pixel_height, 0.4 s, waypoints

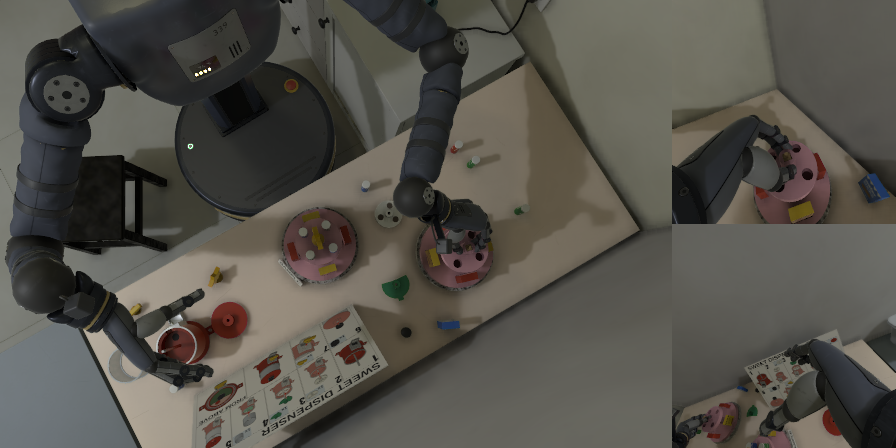R -205 790 -65, 82 54 17, 8 18 -98, 96, tips 15 -12 123, 21 106 124, 4 106 125, -13 107 122, -28 104 102. L 272 1063 90, 16 87 -48, -96 2 -29, 19, tips 16 -30 124, 23 -64 126, 6 -64 125, -10 -43 56, -22 -41 51. Camera 1201, 0 99 13, 100 0 0

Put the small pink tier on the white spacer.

R199333411 L467246138500500500504t500502500i500498500m500498500r500500500l500500500
